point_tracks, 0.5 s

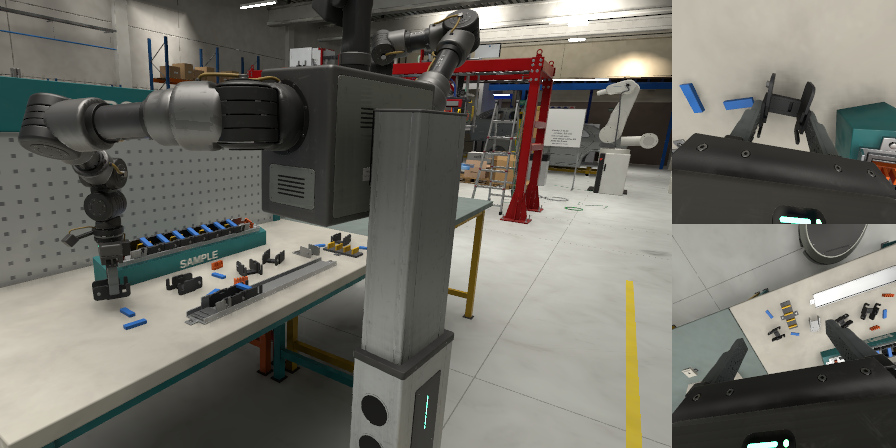R 137 -301 1424, -4 97 23, -64 15 -75, 110. L -567 155 1074, -4 97 23, -53 -22 82, 57. Base. Camera 476, 4 -97 -23
0: (377.9, 96.5, 1.396)
1: (386.4, 133.7, 1.473)
2: (364.3, 133.5, 1.375)
10: (108.0, 238.6, 1.046)
11: (110.6, 279.1, 1.105)
12: (113.4, 289.4, 1.042)
base: (0.000, 0.000, 0.000)

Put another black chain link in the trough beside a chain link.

0: (378.2, 96.5, 1.396)
1: (386.6, 133.8, 1.473)
2: (364.5, 133.5, 1.375)
10: (153.1, 224.1, 1.069)
11: (152.2, 265.3, 1.122)
12: (160.3, 272.8, 1.071)
